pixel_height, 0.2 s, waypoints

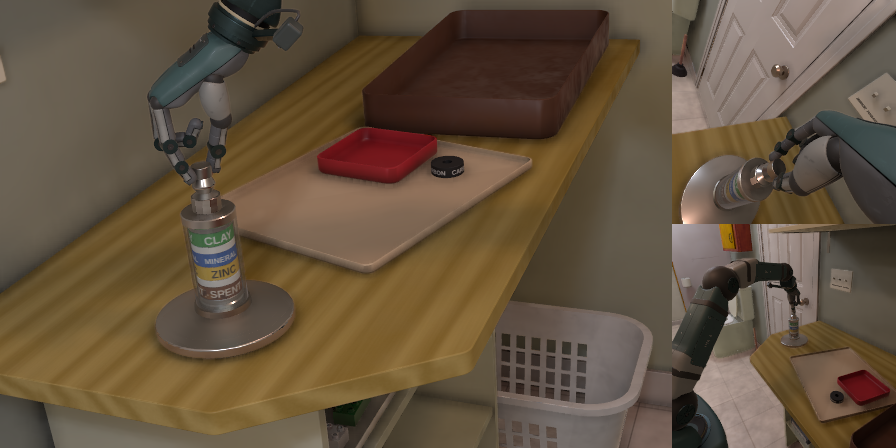R -180 375 985, 0 100 0, -99 0 -12, 2, tips 5 34 125, 26 57 126, 7 44 77. Base. Camera 565, -4 42 91, 100 10 0

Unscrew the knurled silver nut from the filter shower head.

R198166188500500500498t495500500i504499500m500500500 B500500500
